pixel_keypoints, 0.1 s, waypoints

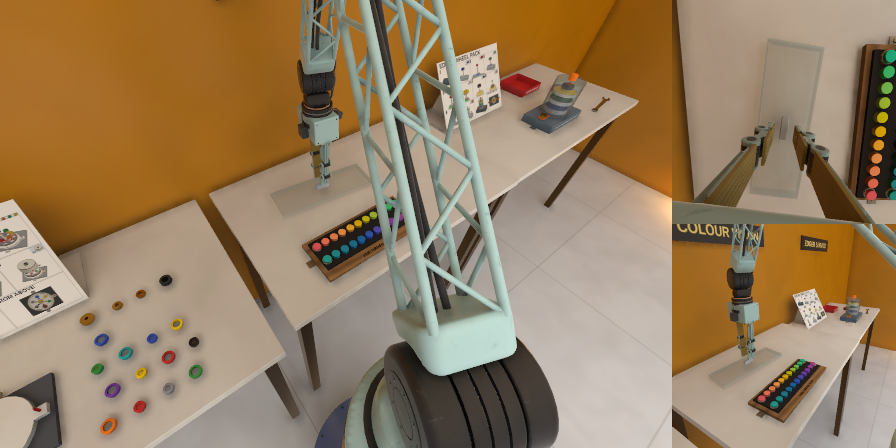R -51 -172 1078, 1 66 75, 48 65 -58, 38. Camera 1645, 0 -65 -76

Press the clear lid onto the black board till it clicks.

R484382500481418500488433501
